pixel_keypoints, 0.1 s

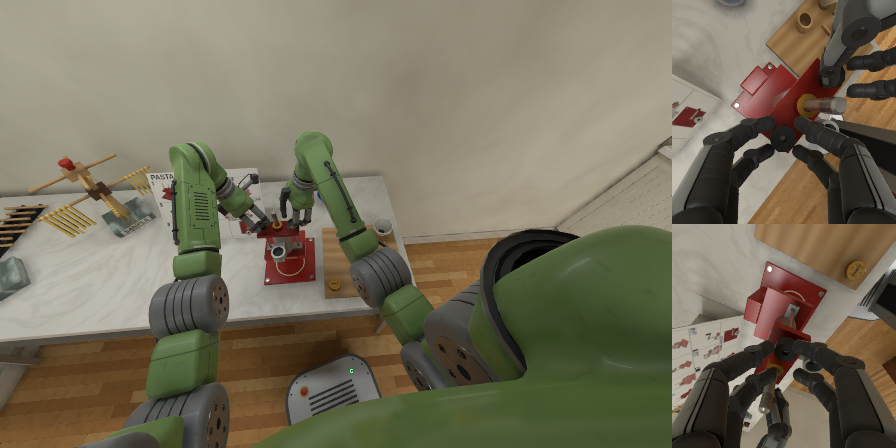R -133 -18 685, -33 58 75, 47 78 -40, 19, tips 19 -18 146, 18 17 146, -18 18 146, -18 -17 146. L -235 -2 692, 32 54 78, 67 45 -59, 21, tips 18 19 147, 18 -18 146, -18 -19 146, -18 18 146. Base. Camera 844, 0 -59 -81

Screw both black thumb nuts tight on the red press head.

R464449501450483496461497507t500500500i500501501m500501500r500500500 L397461500428503496419492504t500499500i500500500m500500500r500500500 B500500500
